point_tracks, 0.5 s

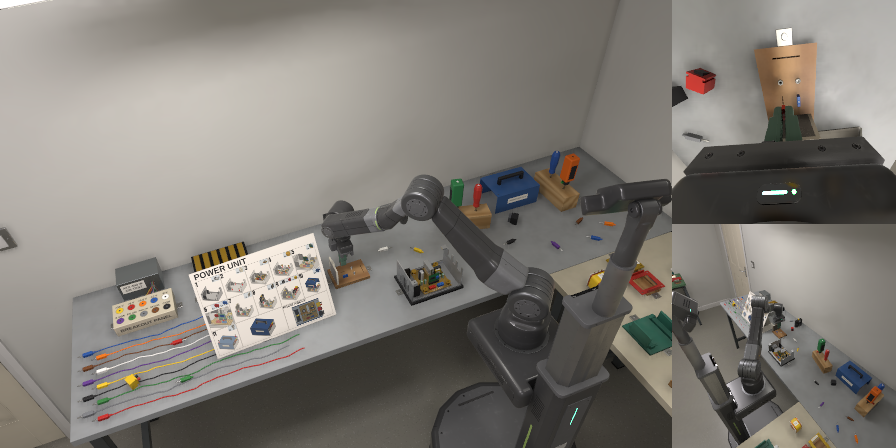R 24 135 1927, 4 75 66, 33 62 -71, 4. Base. Camera 1470, -8 -74 -67
0: (340.6, 235.9, 1.848)
1: (340.5, 258.0, 1.936)
2: (342.8, 262.4, 1.919)
base: (0.000, 0.000, 0.000)

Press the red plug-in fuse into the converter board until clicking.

0: (367.0, 230.3, 1.789)
1: (365.9, 253.7, 1.875)
2: (368.1, 257.5, 1.861)
